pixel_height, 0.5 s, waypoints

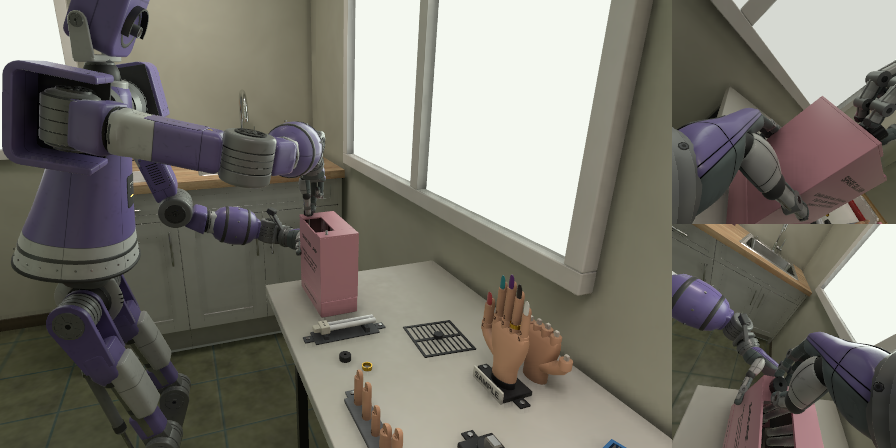R -73 369 1178, 1 100 -1, 6 0 100, 18, tips 16 28 124, 25 62 125, 6 59 125, -10 41 60. L -49 493 1193, 32 8 -94, -95 0 -32, 96, tips 15 13 122, 21 -105 124, 4 -100 126, -12 -101 122. Base. Camera 607, 0 33 94, 100 0 0

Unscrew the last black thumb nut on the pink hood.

R308208238501407501485t499513497i498490497m499494497r499501496 L318248113500500500489t501477504i499512503m500514500r500504501 B500500500
